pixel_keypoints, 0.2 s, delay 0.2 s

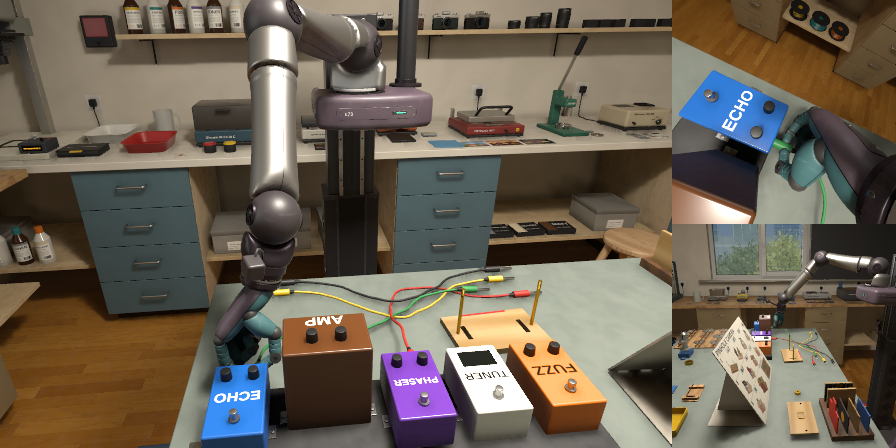R -111 224 638, 39 91 14, -92 38 9, 0, tips 16 36 105, 18 57 108, 6 45 63, -10 43 56, -22 42 51. Base. Camera 499, -1 -91 -41

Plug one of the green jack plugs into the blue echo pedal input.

R390615507430718507420724506t505523484i506477482m500500500r500500500l500500500 B501500501
